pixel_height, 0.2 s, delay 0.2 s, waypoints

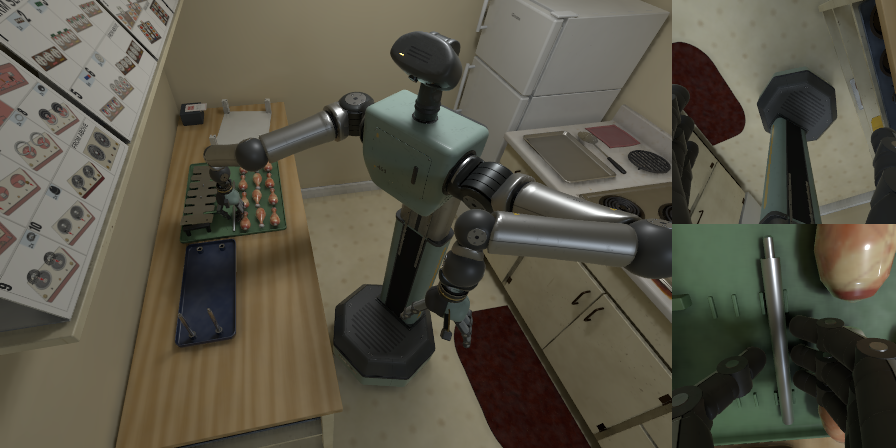R -419 1081 1033, 2 100 1, 98 -2 18, 18, tips 0 -23 145, 23 13 146, 0 13 147, -23 13 147. L 250 774 389, 0 100 0, -94 1 33, 126, tips 0 76 145, 23 -74 147, 0 -74 147, -23 -74 147. Base. Camera 1106, 1 74 68, 100 -1 0

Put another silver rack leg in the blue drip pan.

R233215021500498501501t500500500i500500501m500500500r500500500 L435323331500500500500 B500500500
